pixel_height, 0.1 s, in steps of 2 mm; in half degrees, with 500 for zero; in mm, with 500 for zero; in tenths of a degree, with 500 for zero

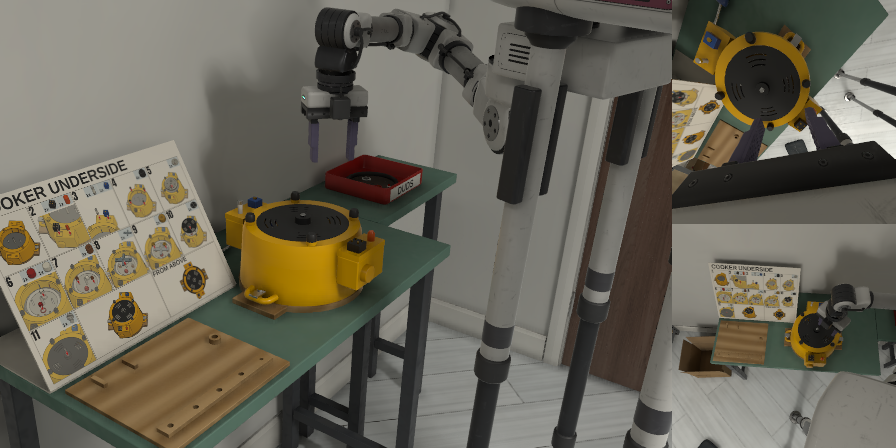R 10 418 1257, 0 100 1, 96 0 29, 58. Base. Camera 1447, 2 41 91, 100 -4 0

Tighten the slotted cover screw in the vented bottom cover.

R337147521500489499502 B500500500
